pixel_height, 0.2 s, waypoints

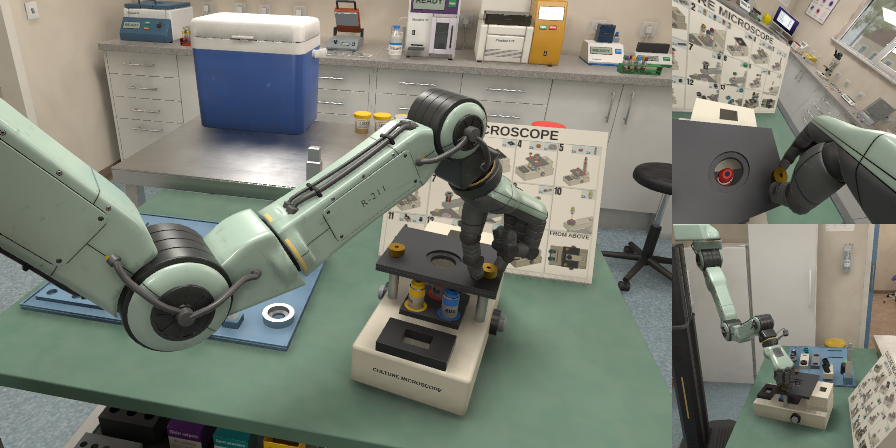R 234 393 656, 1 100 1, 90 -2 44, 12, tips 21 35 149, 21 76 150, 8 54 84, -14 50 75. Camera 561, 1 45 89, 100 -3 0

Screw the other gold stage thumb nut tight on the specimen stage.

R489263169500500500496t483504500i516497500m500500499r500500500
